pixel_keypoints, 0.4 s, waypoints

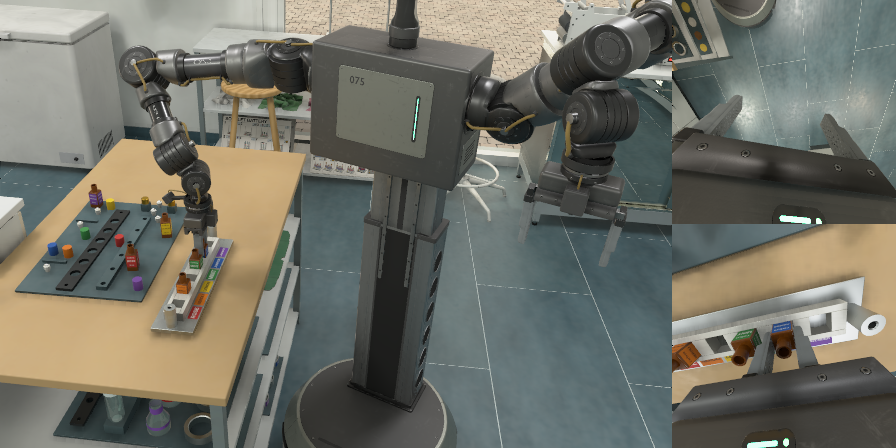R -355 62 1645, -5 85 52, 9 -52 85, 27. L 345 33 948, -5 85 52, 89 28 -37, 110. Base. Camera 990, 4 -85 -52

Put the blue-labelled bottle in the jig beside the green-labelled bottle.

R362474499362542497368524502 L744426500 B500500500
